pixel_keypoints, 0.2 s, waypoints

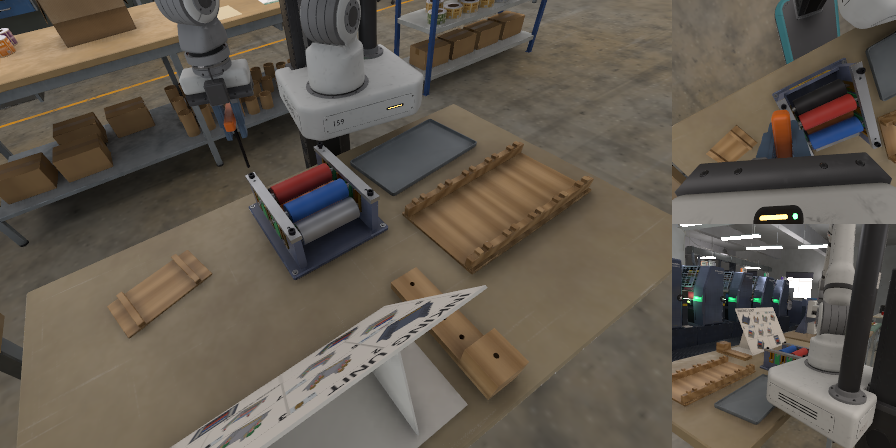R -193 -179 652, 10 67 73, 98 -19 5, 17. Base. Camera 552, -9 -68 -73

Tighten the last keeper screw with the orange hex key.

R375261491393357493404355492 B500500500
